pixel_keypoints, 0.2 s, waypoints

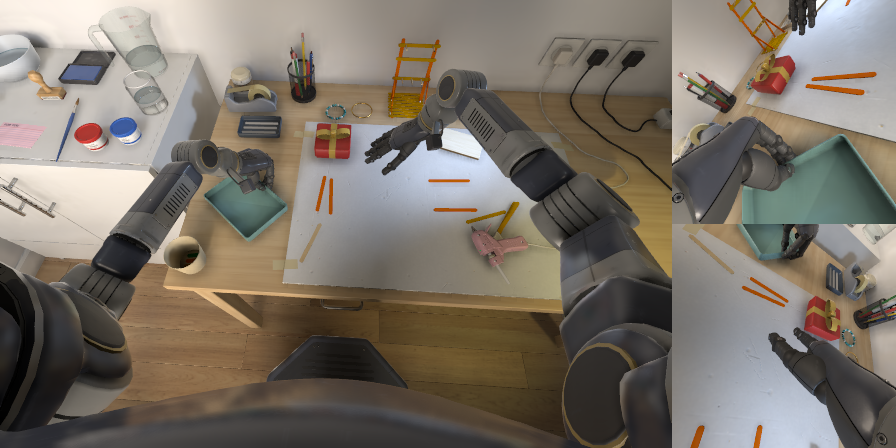R 183 -149 780, 28 53 80, -89 -17 42, 48, tips 69 88 86, 34 145 95, 6 156 99, -23 148 94, -49 122 84. L -189 -105 820, 0 46 89, -63 69 -35, 0, tips 15 -39 124, 25 -50 126, 6 -52 125, -10 -42 56, -22 -42 51. Camera 697, 0 -46 -89

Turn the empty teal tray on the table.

R566357501582413503559409499t501499500i500502499m500501499r500500500l501501499 L414393503423442502427433503t503480491i496510496m499509496r501501501l500500500
